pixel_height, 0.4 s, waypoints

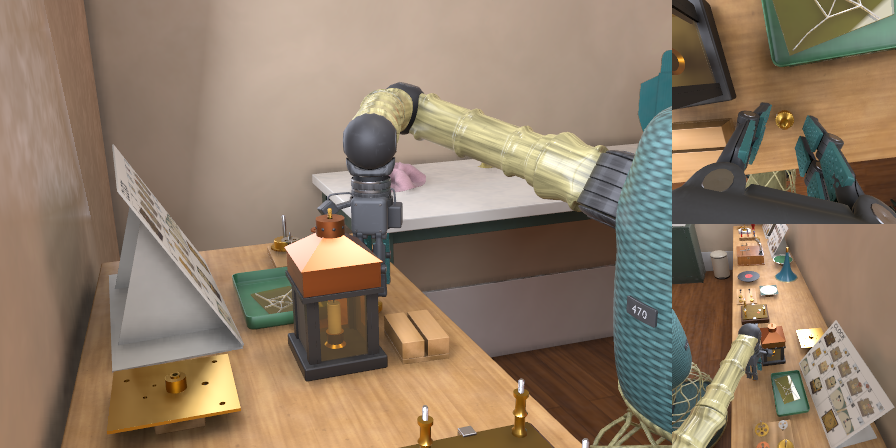R 46 402 1025, 0 100 0, 18 0 98, 44. Camera 462, -1 28 96, 100 4 0

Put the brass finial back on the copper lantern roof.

R372299023500500500500
